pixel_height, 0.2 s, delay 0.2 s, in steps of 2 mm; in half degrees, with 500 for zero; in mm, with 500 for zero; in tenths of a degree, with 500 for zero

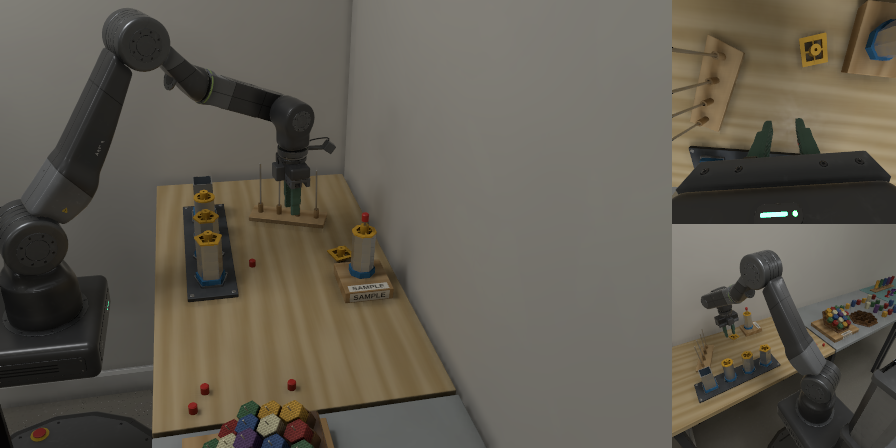R -76 747 1362, -1 100 -1, 39 0 -92, 32. Base. Camera 1672, 2 50 86, 100 -4 0

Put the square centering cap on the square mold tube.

R328223444500500499500
